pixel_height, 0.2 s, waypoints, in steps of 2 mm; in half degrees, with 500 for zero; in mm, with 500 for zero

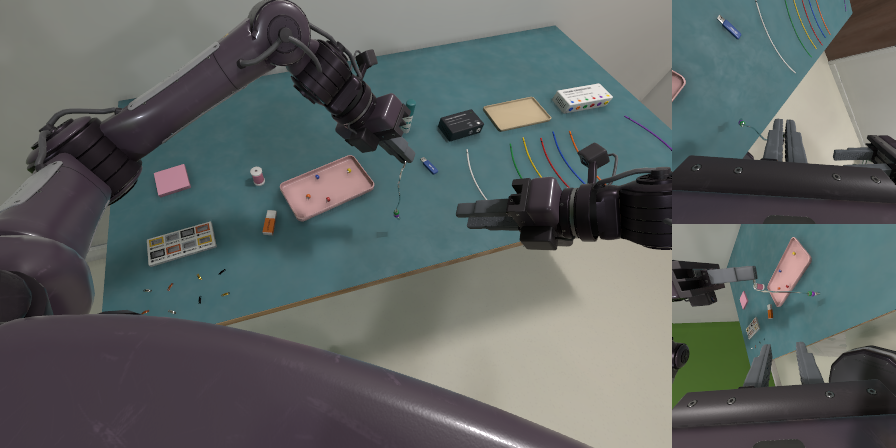R 203 432 274, -69 63 36, 66 75 -5, 30. L 120 445 409, 69 73 -6, 63 -64 -44, 3. Camera 1475, 0 86 52, 100 0 0

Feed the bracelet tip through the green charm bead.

R471215521500500500500 L385147516510503512497
